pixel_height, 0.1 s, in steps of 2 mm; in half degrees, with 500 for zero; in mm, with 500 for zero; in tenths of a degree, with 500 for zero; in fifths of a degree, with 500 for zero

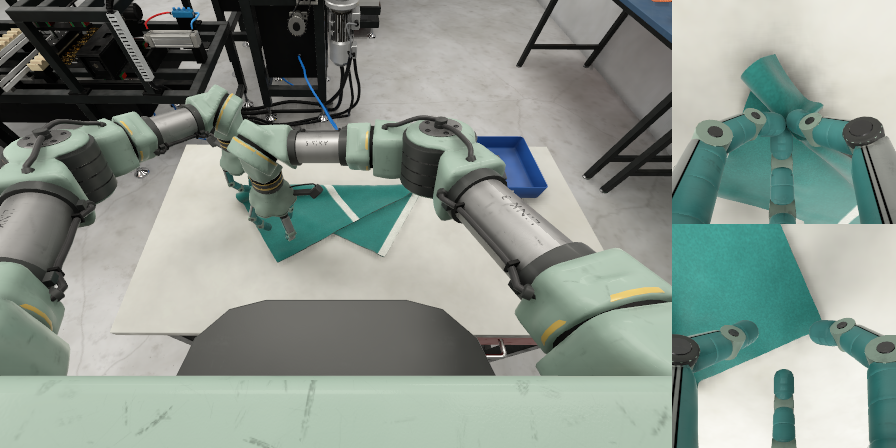R -127 570 359, 1 100 0, -43 0 -90, 46, tips 0 -31 147, 27 15 146, -27 15 147. L -229 603 501, 0 100 0, 8 0 100, 1, tips 0 11 144, 6 -4 143, -4 -5 142. Base. Head 0 57. Camera 1506, 0 84 54, 100 0 0

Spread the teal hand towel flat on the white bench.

R277225468500498500501t500500500i500500500m500501500 L250186452500500500516t500480487i478514481m521515481 B500500500
